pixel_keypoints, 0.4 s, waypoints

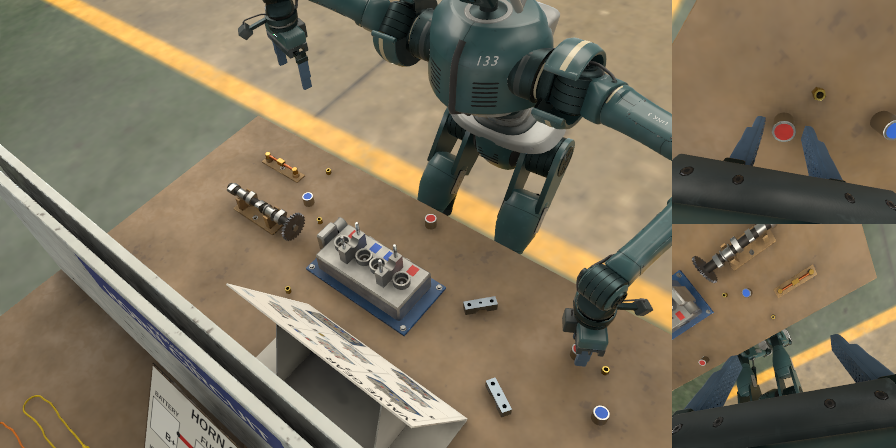R -97 -352 1405, 14 64 76, -51 -61 61, 110. L 472 239 1177, 12 64 76, -19 77 -61, 46. Base. Camera 1141, -14 -64 -76

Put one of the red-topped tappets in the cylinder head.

R447202500 L753635502741693512740675491 B500500500
